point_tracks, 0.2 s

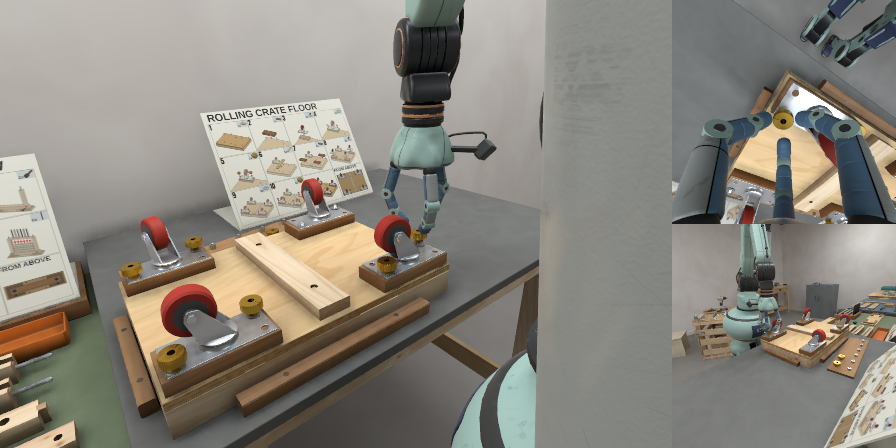R 133 -8 603, 5 92 38, -80 27 -54, 33, tips 0 -25 147, 21 12 147, -21 12 147. Base. Camera 352, -5 -92 -39
0: (420.6, 142.9, 0.558)
1: (428.7, 213.7, 0.618)
2: (406.6, 222.2, 0.589)
3: (0.000, -0.025, 0.147)
4: (0.021, 0.012, 0.147)
5: (-0.021, 0.012, 0.147)
base: (0.000, 0.000, 0.000)

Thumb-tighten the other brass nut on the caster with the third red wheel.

0: (420.8, 140.7, 0.558)
1: (427.2, 212.4, 0.616)
2: (408.5, 219.4, 0.591)
3: (0.000, -0.021, 0.146)
4: (0.019, 0.011, 0.146)
5: (-0.019, 0.011, 0.146)
